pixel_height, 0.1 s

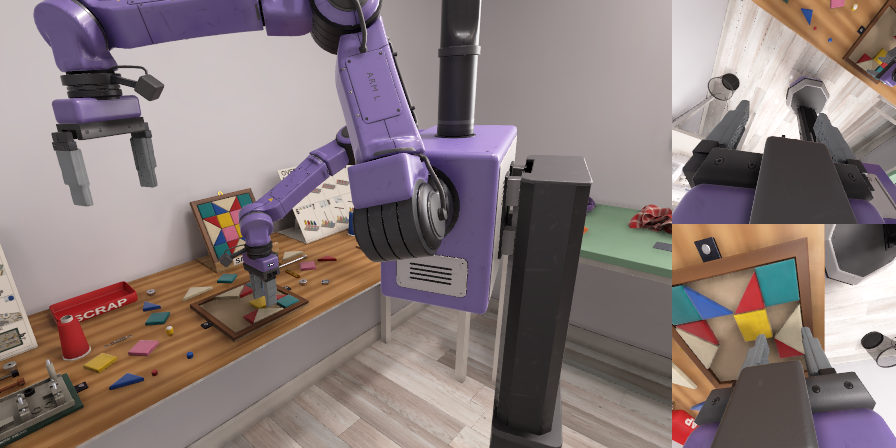R -212 524 948, 0 100 0, 69 0 -72, 48. L -319 127 568, 0 100 0, 45 0 90, 94. Base. Camera 577, -2 33 94, 100 5 0

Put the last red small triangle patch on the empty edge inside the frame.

R274275086500510500500 L117186450500500500500 B500500500
